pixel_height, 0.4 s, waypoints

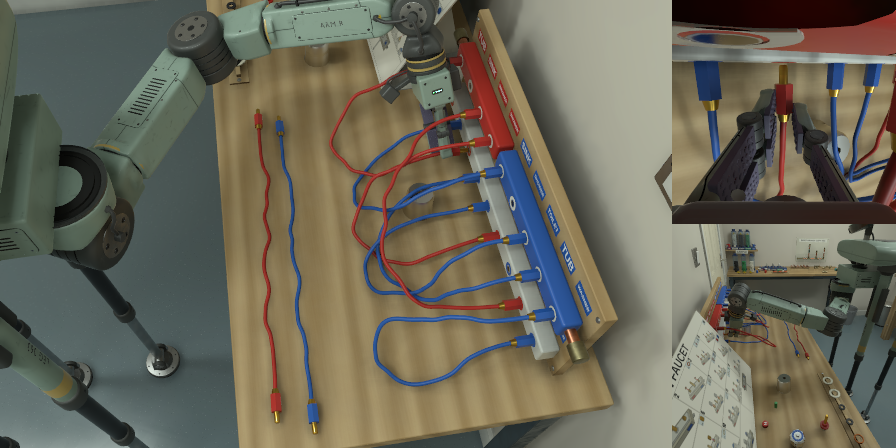R 191 872 686, 27 87 -41, 13 -45 -88, 14. Base. Camera 935, 0 86 52, 100 0 0

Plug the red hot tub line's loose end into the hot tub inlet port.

R452143064500500499486 B500500500
